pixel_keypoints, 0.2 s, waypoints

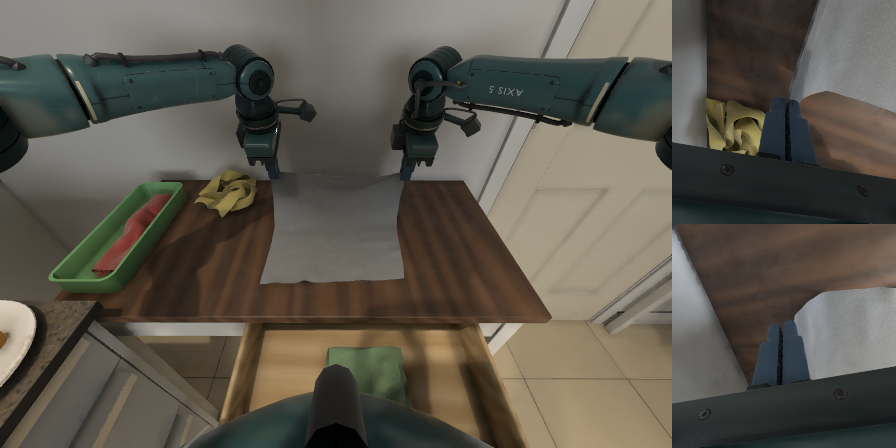R 150 -109 571, 1 55 83, 1 83 -55, 2. L -134 -112 570, -1 54 84, 0 84 -54, 2. Base. Head 0 42. Camera 1279, 0 -74 -67

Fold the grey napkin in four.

R586365430568424455571440451 L418366424433441446434423450 E500502
